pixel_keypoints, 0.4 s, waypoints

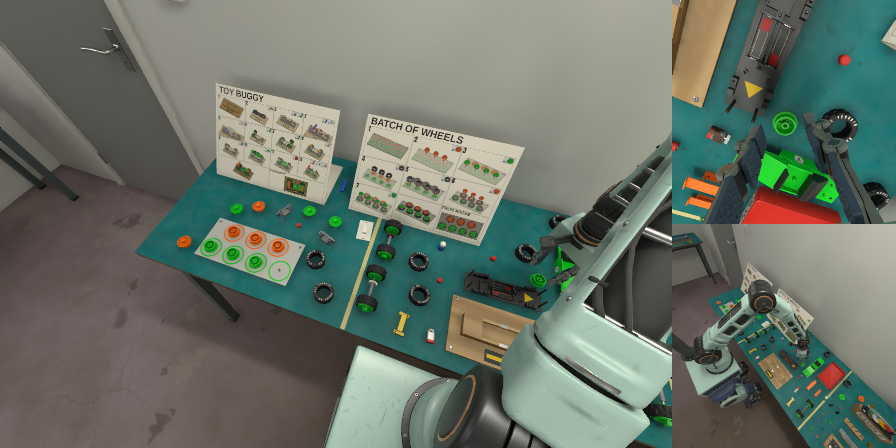R 539 116 740, 12 53 84, -37 -76 53, 46. Base. Camera 767, 0 -57 -82

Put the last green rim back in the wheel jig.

R739545540723592534705560533 B500500500
